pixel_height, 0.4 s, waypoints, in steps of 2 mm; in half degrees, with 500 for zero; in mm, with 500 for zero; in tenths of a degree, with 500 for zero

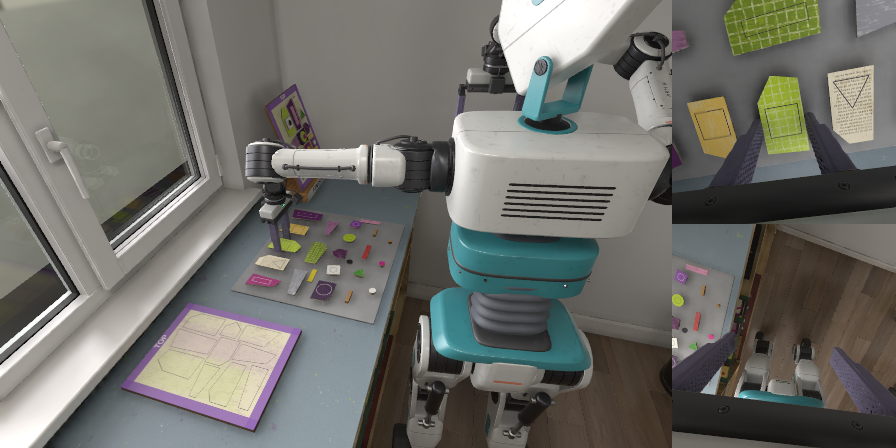R 385 439 999, 0 100 0, 99 0 -14, 128. L -208 803 1009, 0 100 0, -35 0 -94, 56. Base. Camera 1590, -2 59 81, 100 4 0

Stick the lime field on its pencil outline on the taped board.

R483133576 L280237402500499500496 B500500500
